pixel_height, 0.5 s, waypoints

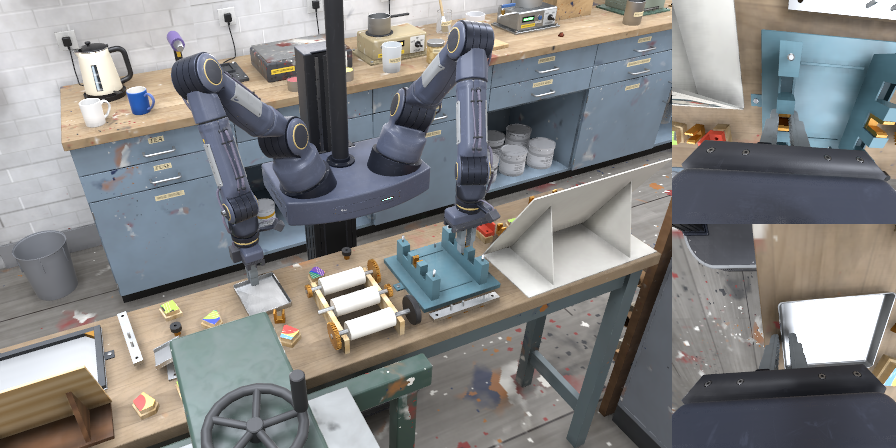R -261 946 1140, 0 100 0, 45 0 -89, 13. L 293 893 1175, 0 100 0, -93 0 -37, 14. Base. Camera 964, -3 57 82, 100 5 0

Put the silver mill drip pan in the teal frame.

R251273031500500500487 L465242082500500500510 B500500500
